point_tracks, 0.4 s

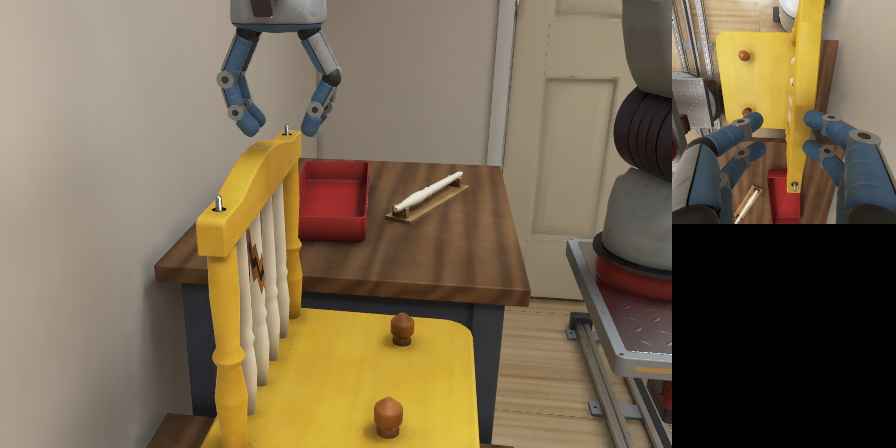R -56 -110 721, 1 93 36, -100 -2 8, 42, tips 18 -29 147, 18 29 147, -18 29 147, -18 -29 147. Base. Camera 1191, 0 -93 -36
0: (277.4, -3.7, 0.678)
1: (311.1, 117.8, 0.718)
2: (252.1, 117.0, 0.723)
3: (0.018, -0.029, 0.147)
4: (0.018, 0.029, 0.147)
5: (-0.018, 0.029, 0.147)
6: (-0.018, -0.029, 0.147)
base: (0.000, 0.000, 0.000)

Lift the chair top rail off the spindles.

0: (255.8, 35.2, 0.688)
1: (289.1, 153.6, 0.726)
2: (231.6, 151.3, 0.735)
